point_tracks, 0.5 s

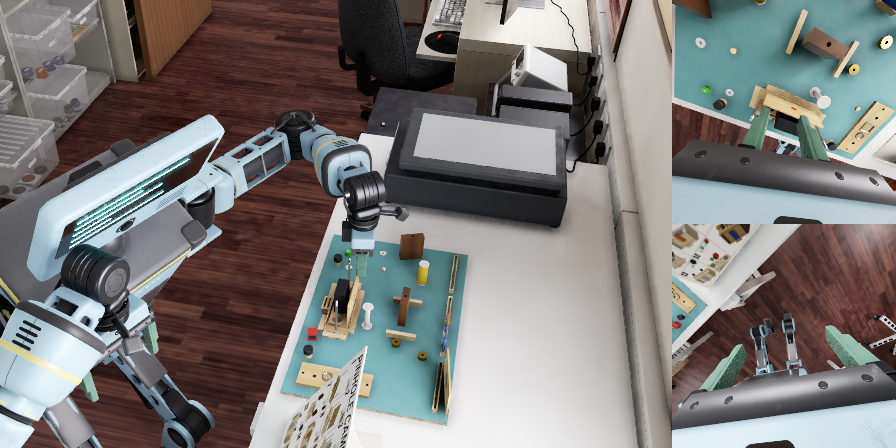R -339 229 1153, -1 76 65, -62 50 -61, 110. L 56 89 1629, -1 77 64, -3 64 -77, 39. Base. Camera 1257, 1 -76 -65
0: (106.9, 315.8, 1.075)
1: (152.8, 342.6, 1.192)
2: (87.5, 393.8, 1.113)
10: (362.1, 221.8, 1.552)
11: (360.2, 272.1, 1.607)
12: (360.2, 254.0, 1.652)
base: (0.000, 0.000, 0.000)

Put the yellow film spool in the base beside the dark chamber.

0: (107.1, 315.8, 1.075)
1: (152.9, 342.6, 1.192)
2: (87.7, 393.8, 1.113)
10: (408.6, 210.2, 1.591)
11: (411.4, 258.6, 1.649)
12: (397.9, 243.0, 1.689)
